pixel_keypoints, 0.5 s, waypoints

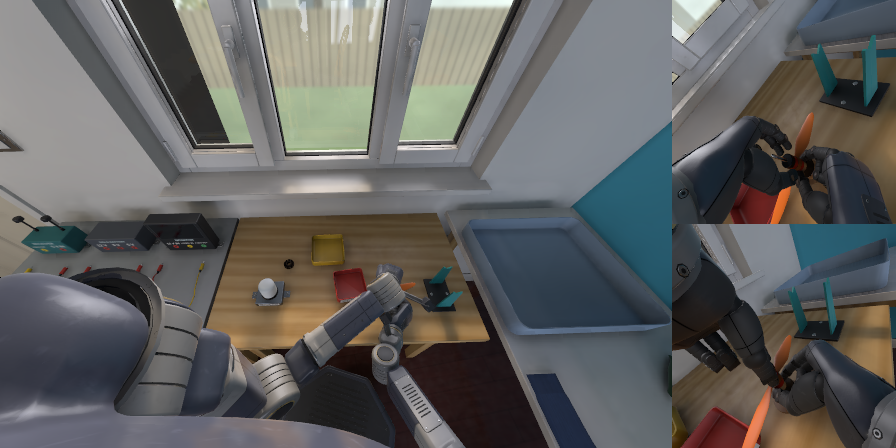R 180 245 761, -24 -30 92, 96 -22 17, 4, tips 15 33 124, 16 59 125, 7 45 63, -10 43 56, -22 42 51. L 176 211 732, 1 64 77, -41 71 -58, 29, tips 15 -25 125, 24 -69 126, 6 -68 126, -10 -40 66, -21 -39 59. Base. Camera 786, 0 -63 -78

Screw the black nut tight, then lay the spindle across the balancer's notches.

R570642500549606501554605499t505532485i507468482r500500500l500500500 L561570500557601506548589493t500500500i500500500m500500500r500500500l500499499 B500500500
